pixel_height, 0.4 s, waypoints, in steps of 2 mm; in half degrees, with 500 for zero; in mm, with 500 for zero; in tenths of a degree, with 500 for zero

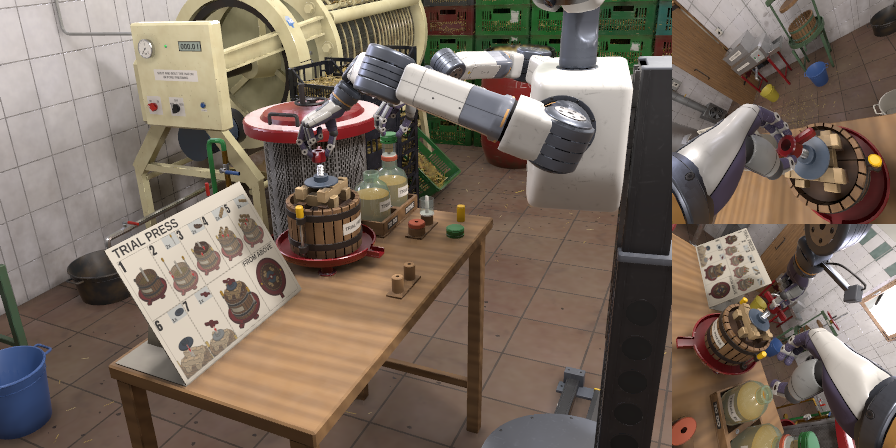R 118 443 1698, -32 94 11, -92 -28 -29, 32, tips 15 23 125, 24 70 125, 7 70 125, -10 40 66, -22 39 59. L -74 456 1590, -7 100 0, 100 7 -5, 27, tips 15 -25 124, 24 -67 125, 6 -66 125, -10 -43 56, -22 -42 51. Base. Camera 1530, -2 38 92, 100 7 0

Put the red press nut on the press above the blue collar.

R390130544500500500501t500500500i500500500m500500500r500500500l501500499 L317152536500500501485t501479494i498511497m500510496r500500500l500500500 B500500500
